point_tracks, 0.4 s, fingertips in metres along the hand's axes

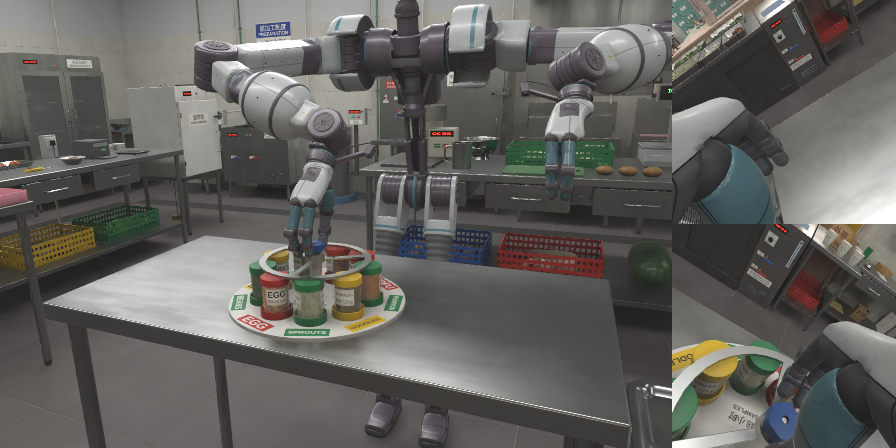R -46 41 1086, 2 97 25, -47 23 -85, 51, tips 21 22 153, 29 94 154, 5 93 154. L 434 -76 1014, 3 97 25, 38 -24 89, 75, tips 21 -11 153, 30 -105 155, 6 -106 155. Base. Camera 445, -3 -97 -25
0: (311.8, 186.4, 1.055)
1: (321.6, 238.2, 1.116)
2: (304.6, 247.1, 1.055)
3 thumb: (0.021, 0.022, 0.153)
4 index: (0.029, 0.094, 0.154)
5 middle: (0.005, 0.093, 0.154)
10: (560.8, 122.4, 0.984)
11: (555.7, 180.4, 1.056)
12: (555.7, 188.7, 0.972)
13 thumb: (0.021, -0.011, 0.153)
14 index: (0.030, -0.105, 0.155)
15 middle: (0.006, -0.106, 0.155)
base: (0.000, 0.000, 0.000)

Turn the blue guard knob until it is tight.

0: (311.2, 186.1, 1.057)
1: (310.9, 237.7, 1.120)
2: (316.8, 246.9, 1.054)
3 thumb: (0.021, 0.023, 0.153)
4 index: (0.029, 0.094, 0.155)
5 middle: (0.006, 0.093, 0.154)
10: (560.9, 122.4, 0.984)
11: (555.8, 180.4, 1.056)
12: (555.8, 188.8, 0.971)
13 thumb: (0.021, -0.010, 0.153)
14 index: (0.030, -0.106, 0.155)
